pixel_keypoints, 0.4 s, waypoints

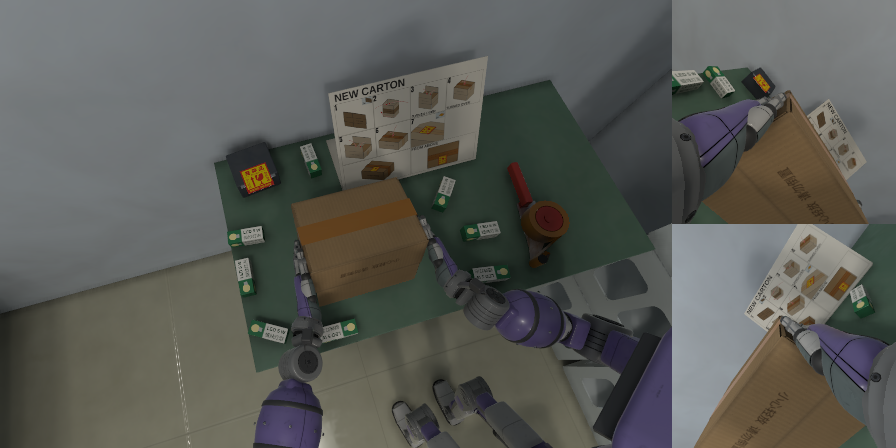R 139 52 836, -97 -14 17, 22 -80 56, 30, tips 58 103 73, 26 143 98, 4 153 102, -18 145 97. L -3 89 820, 72 -60 35, 69 55 -46, 30, tips 56 -104 74, 26 -144 96, 4 -155 100, -18 -147 95. Base. Camera 987, 0 -35 -94

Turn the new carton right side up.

R613540476557545478559516489t497500501i502503494m501500501r501500501 L457608479505565487492548488t501501501i501502502m500502502r501502503 B500500500
